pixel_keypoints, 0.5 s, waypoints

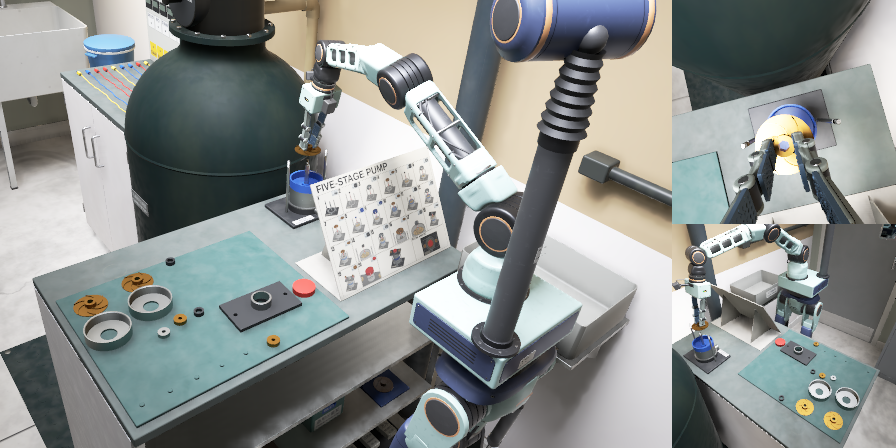R -76 -236 1695, -23 71 67, 76 -30 58, 23. Base. Camera 974, 8 -83 -55

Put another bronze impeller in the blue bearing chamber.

R481328510469381512477377508 B500500500
